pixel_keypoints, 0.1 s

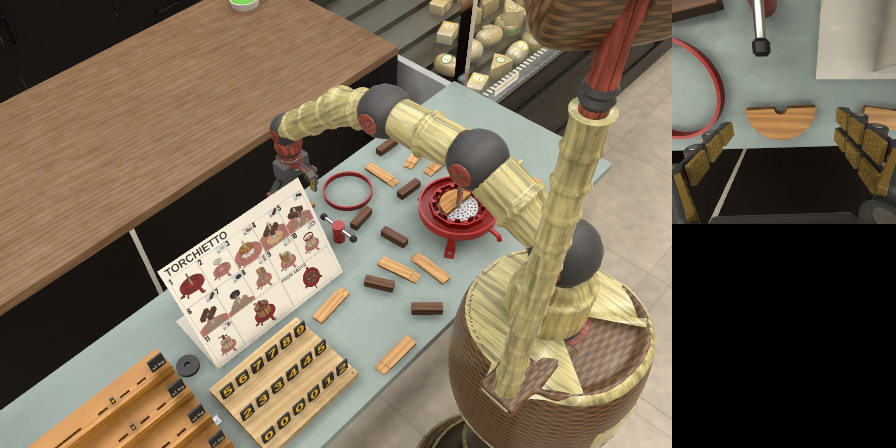R -113 -64 1836, 5 65 76, -71 56 -43, 124. Base. Camera 1415, -5 -65 -76

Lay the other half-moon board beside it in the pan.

R458428508 B500500500
